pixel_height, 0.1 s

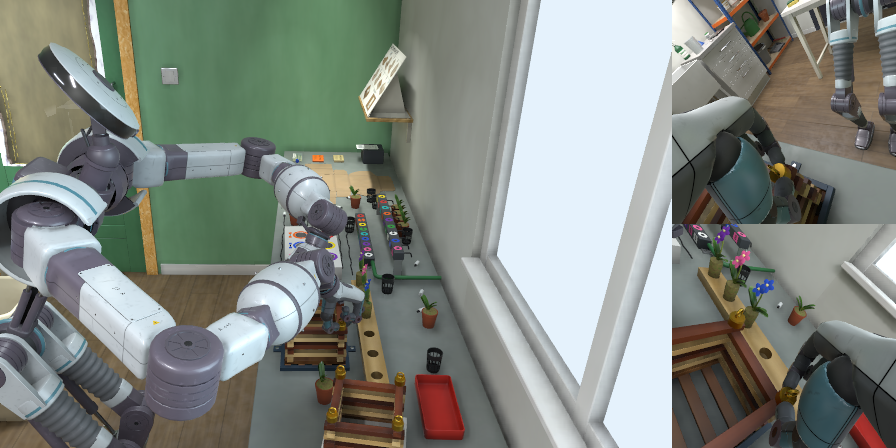R 45 859 1211, -1 100 0, 82 1 58, 8, tips 24 38 133, 26 76 135, 9 56 79. L -92 859 1336, 0 100 -1, 65 0 76, 8, tips 26 -38 133, 27 -76 135, 9 -56 79. Base. Camera 976, 1 42 91, 100 -3 0

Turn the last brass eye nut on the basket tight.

R341328117499538498492t502509497i501491496m500500500 L291300118502541501492t499489495i502511495m500500500 B500500500
